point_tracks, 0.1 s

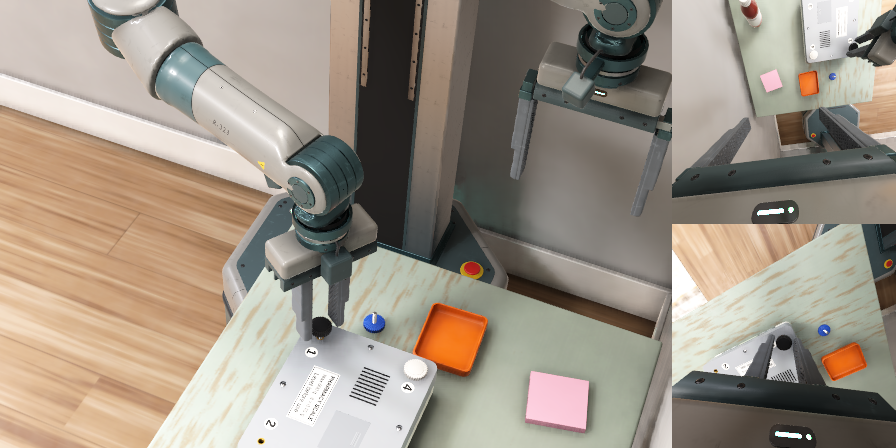R -20 124 1426, -2 69 73, 86 -36 37, 36. L 273 -46 1262, -2 69 73, -91 -31 27, 128. Camera 1212, 2 -69 -73
0: (320.4, 257.5, 1.339)
1: (300.2, 328.9, 1.416)
2: (337.9, 311.7, 1.437)
10: (597.3, 101.0, 1.175)
11: (514.5, 163.2, 1.282)
12: (642.1, 202.2, 1.243)

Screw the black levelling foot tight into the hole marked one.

0: (320.6, 258.1, 1.339)
1: (301.7, 323.9, 1.422)
2: (336.6, 317.5, 1.430)
10: (597.3, 101.0, 1.175)
11: (514.5, 163.4, 1.282)
12: (642.1, 202.2, 1.243)
